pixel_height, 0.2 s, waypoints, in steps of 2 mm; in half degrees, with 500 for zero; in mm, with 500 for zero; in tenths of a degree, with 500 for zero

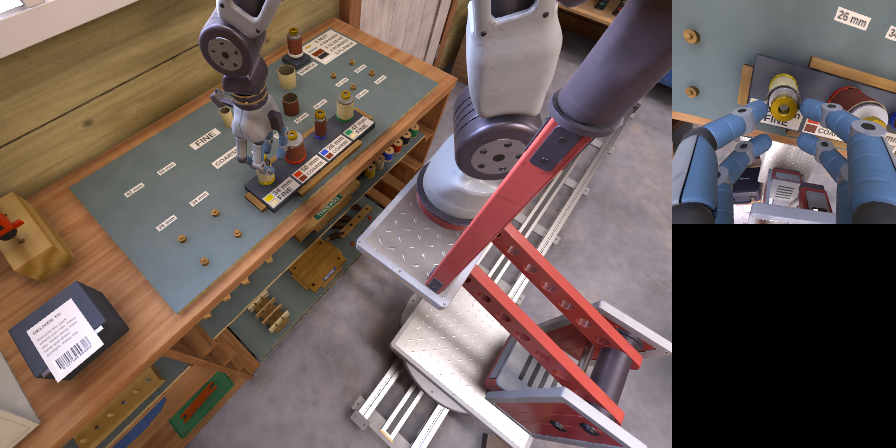R -140 507 446, 0 100 0, 42 0 91, 28, tips 18 -22 147, 18 22 147, -18 20 146, -18 -20 146. Base. Camera 1444, 1 87 49, 100 -1 0

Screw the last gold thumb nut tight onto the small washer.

R268155468499444499499t500500500i500499500m500501500r500499500 B500500500
